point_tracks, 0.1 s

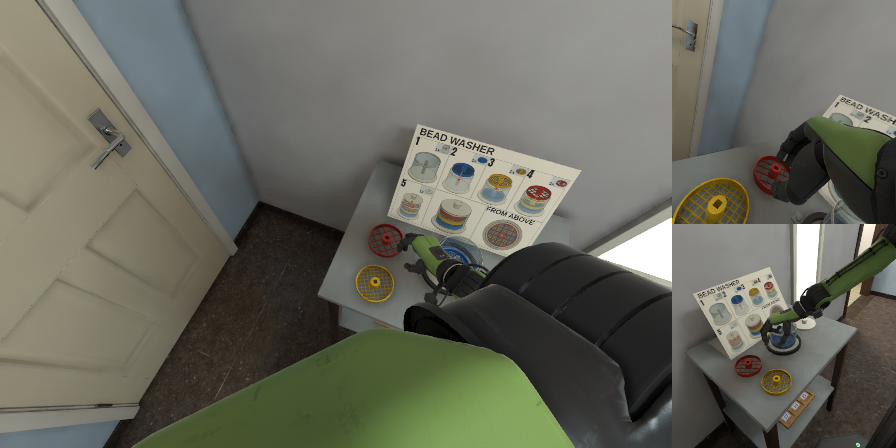R 180 86 811, -30 26 92, -21 -96 20, 29, tips 15 25 124, 24 69 125, 7 69 125, -10 40 66. Base. Camera 886, 0 -48 -88
0: (431.7, 247.5, 0.700)
1: (407.1, 265.5, 0.806)
2: (402.3, 246.9, 0.816)
3: (0.015, 0.025, 0.124)
4: (0.024, 0.069, 0.125)
5: (0.007, 0.069, 0.125)
6: (-0.010, 0.040, 0.066)
base: (0.000, 0.000, 0.000)

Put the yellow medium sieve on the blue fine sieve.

0: (430.7, 247.6, 0.701)
1: (406.4, 265.8, 0.807)
2: (401.4, 246.8, 0.817)
3: (0.015, 0.024, 0.124)
4: (0.024, 0.070, 0.125)
5: (0.007, 0.070, 0.125)
6: (-0.010, 0.040, 0.065)
